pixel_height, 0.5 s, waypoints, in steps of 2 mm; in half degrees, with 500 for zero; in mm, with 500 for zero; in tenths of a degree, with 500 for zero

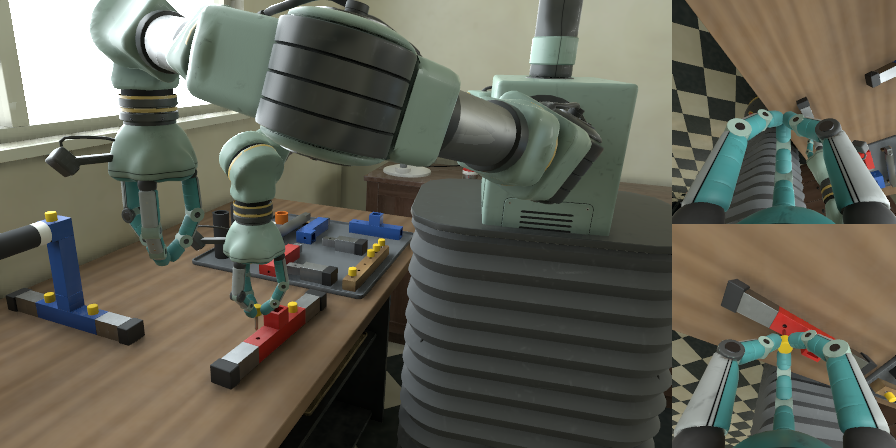R -122 388 732, 0 100 0, 45 0 90, 10, tips 0 -12 145, 12 7 145, -11 7 146. L -198 219 546, 0 100 1, -92 0 40, 0, tips 0 6 146, 7 -5 146, -7 -5 146. Base. Camera 1280, 1 32 95, 100 -2 0

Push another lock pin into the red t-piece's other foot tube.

R256311441502500498521t500529480i465480467m535479467 L161250530500500500500t500498498i496503498m503501498 B500500500
